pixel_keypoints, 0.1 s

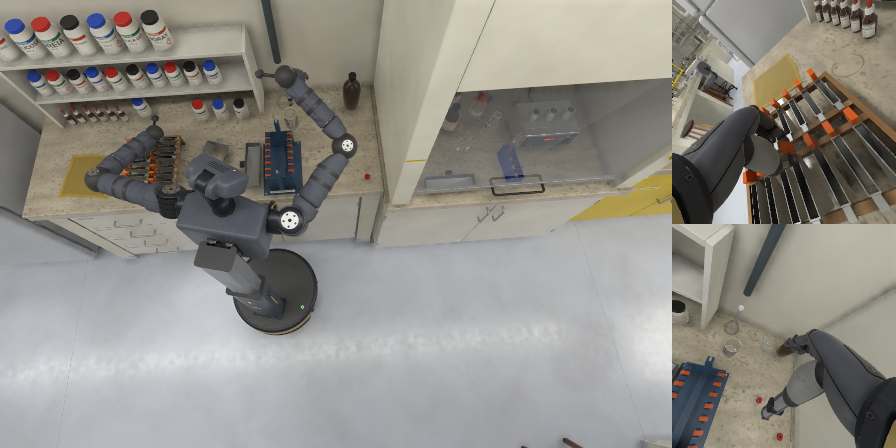R -168 -530 1500, 1 36 93, 18 -92 35, 96, tips 15 -12 123, 21 106 124, 4 106 125, -13 107 122, -28 104 102. L -886 -328 1808, 0 35 94, 100 -7 3, 8, tips 15 -29 125, 16 -61 126, 6 -44 65, -10 -40 58, -21 -41 53. Base. Camera 1690, -1 -36 -93

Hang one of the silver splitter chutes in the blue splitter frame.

R454267500 L300369478314391479311391480t501490498i502509498m500499499r499498499l500500500
